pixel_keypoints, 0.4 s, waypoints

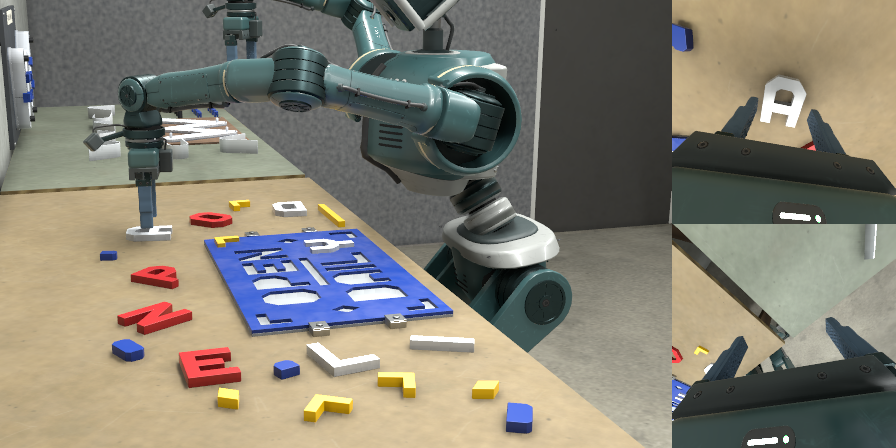R -211 -345 2134, 0 97 25, 25 -24 94, 110. L -321 -14 1618, 1 97 25, -11 -24 96, 70. Base. Camera 422, 0 -97 -25

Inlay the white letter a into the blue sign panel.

L309399501315492501311511501 B500500500
